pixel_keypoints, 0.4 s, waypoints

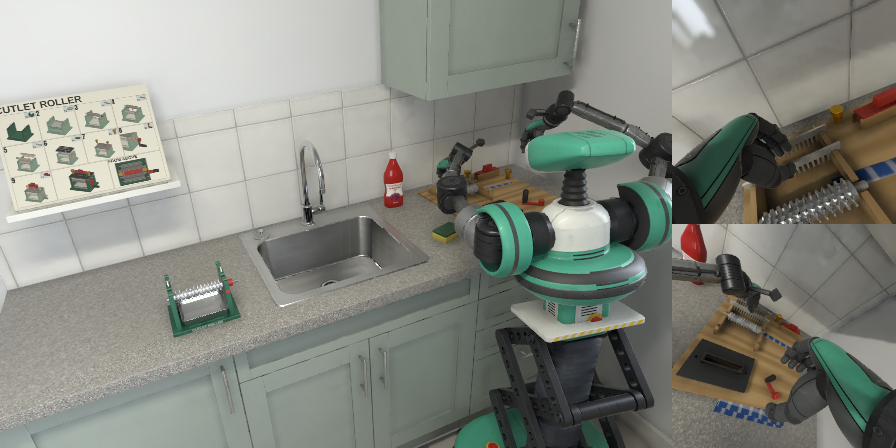R 681 -247 1727, 5 88 46, -26 -44 86, 63, tips 15 8 124, 21 86 125, 4 86 125, -12 87 121, -28 89 109. L 482 -190 2032, 28 70 66, 46 50 -73, 17, tips 15 -31 125, 21 -63 125, 4 -63 126, -13 -63 122, -27 -66 109. Base. Camera 1805, -7 -88 -47

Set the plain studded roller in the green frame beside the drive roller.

R698342500702399497686386503t500500500i500500500m500500500r500500500l500500500 L612403505618438508614435502t500492500i500508500m500510500r500508500l500510500 B500500500
